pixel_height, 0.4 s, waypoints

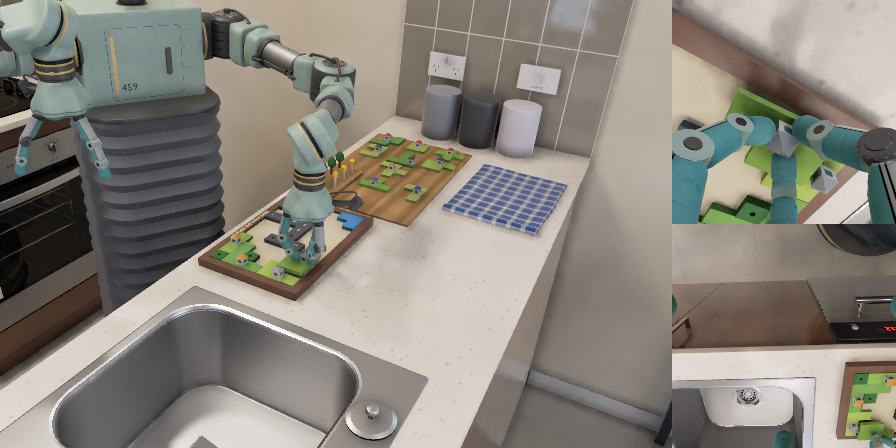R -446 461 998, 0 100 0, 87 0 50, 142, tips 0 -82 147, 71 41 147, -71 41 147. L -28 646 1012, -2 100 -2, 54 -1 -84, 16, tips 0 15 146, 13 -8 146, -15 -9 146. Base. Camera 694, 2 49 87, 100 -5 0

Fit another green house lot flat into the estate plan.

R071160233 L306254045502504500485t500496499i499501500m504505498 B500500500
